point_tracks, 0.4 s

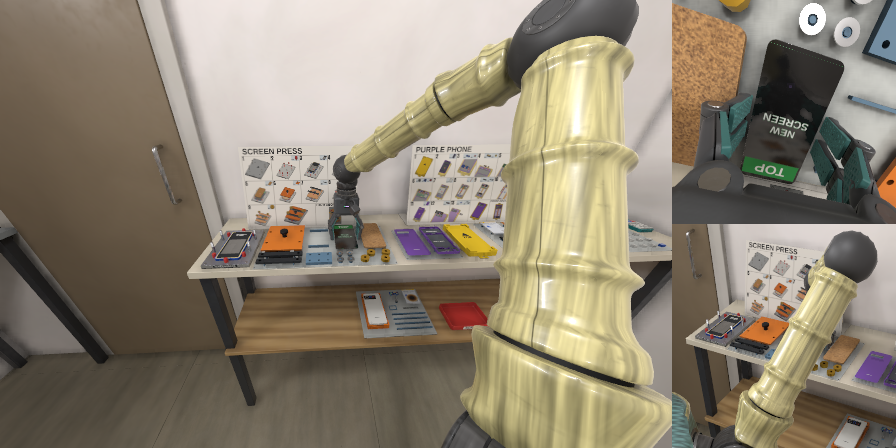R 33 34 800, -1 88 48, -100 2 -5, 81. Base. Head -35 28. Camera 432, 0 -88 -48
0: (345.1, 201.5, 0.742)
1: (358.2, 232.2, 0.803)
2: (330.0, 232.8, 0.798)
base: (0.000, 0.000, 0.000)
head: (-0.603, 0.497)

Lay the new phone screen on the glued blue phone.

0: (345.0, 201.5, 0.744)
1: (357.1, 232.3, 0.803)
2: (331.1, 232.9, 0.798)
